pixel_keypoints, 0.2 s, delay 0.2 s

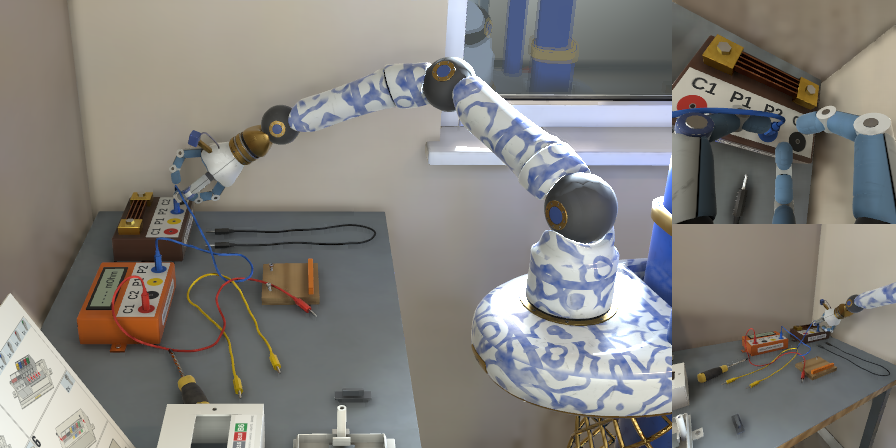R -309 -63 1815, -82 49 30, 7 -43 90, 28, tips 0 -23 132, 19 11 132, -19 11 132. Base. Camera 833, 1 -90 -44

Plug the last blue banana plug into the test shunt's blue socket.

R416398461364451468373434471t500498501i501500500m499501500
